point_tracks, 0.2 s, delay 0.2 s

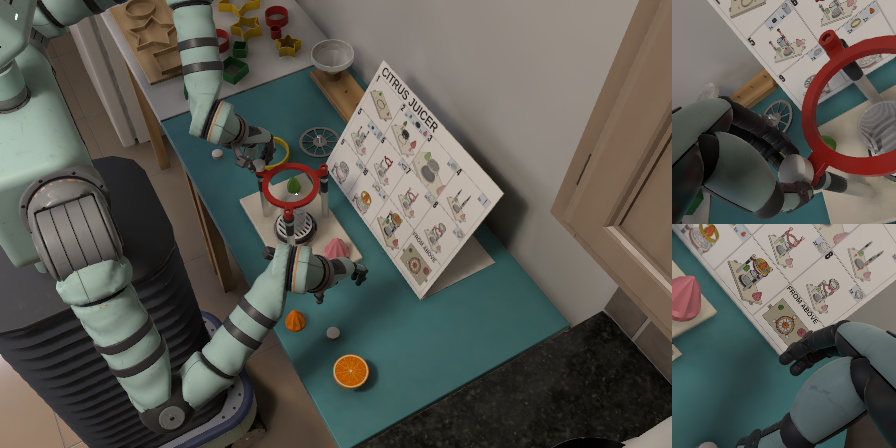R 4 121 1235, 1 58 81, 82 -46 32, 68, tips 13 -1 105, 18 79 105, 3 79 105. L -157 -122 1343, -6 62 78, -66 56 -50, 19, tips 12 -23 104, 18 -56 105, 4 -55 104. Base. Camera 1999, -1 -59 -81
0: (336.7, 252.2, 1.138)
1: (317.7, 299.2, 1.221)
2: (356.4, 275.9, 1.249)
3: (0.013, -0.001, 0.105)
4: (0.018, 0.079, 0.105)
5: (0.003, 0.079, 0.105)
10: (256.2, 119.1, 1.250)
11: (250.9, 167.9, 1.334)
12: (264.8, 157.9, 1.353)
13: (0.012, -0.023, 0.104)
14: (0.018, -0.056, 0.105)
15: (0.004, -0.055, 0.104)
base: (0.000, 0.000, 0.000)

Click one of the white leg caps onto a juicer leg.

0: (336.8, 252.1, 1.138)
1: (317.7, 299.1, 1.221)
2: (356.5, 275.8, 1.249)
3: (0.013, -0.002, 0.105)
10: (253.1, 122.1, 1.247)
11: (253.7, 167.0, 1.339)
12: (262.3, 160.2, 1.350)
13: (0.013, -0.034, 0.102)
14: (0.017, -0.049, 0.103)
15: (0.003, -0.053, 0.104)
